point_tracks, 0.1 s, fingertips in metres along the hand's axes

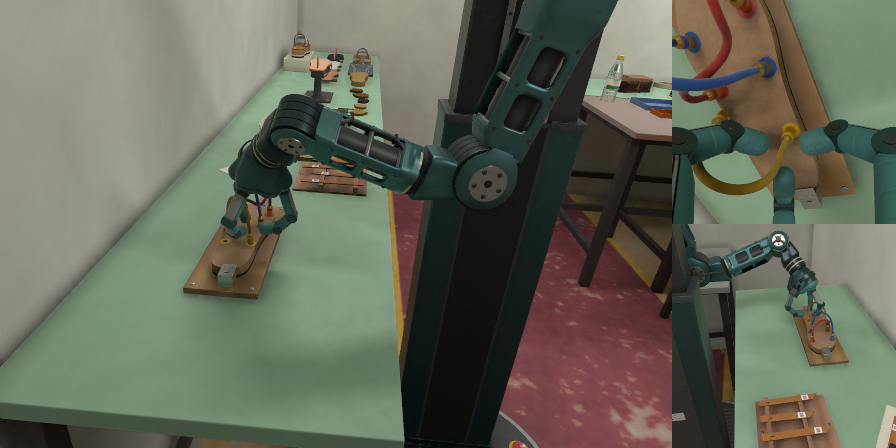R -146 10 826, -26 80 54, 49 59 -64, 29, tips 0 -22 137, 20 11 137, -20 11 136. Base. Camera 458, 6 -88 -46
0: (261.4, 167.8, 0.761)
1: (243.2, 220.5, 0.842)
2: (254.1, 237.8, 0.810)
3 thumb: (0.000, -0.022, 0.137)
4 index: (0.020, 0.011, 0.137)
5 middle: (-0.020, 0.011, 0.136)
base: (0.000, 0.000, 0.000)

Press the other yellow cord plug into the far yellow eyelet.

0: (260.7, 161.3, 0.750)
1: (246.2, 214.4, 0.835)
2: (253.6, 232.2, 0.801)
3 thumb: (0.000, -0.023, 0.137)
5 middle: (-0.020, 0.011, 0.137)
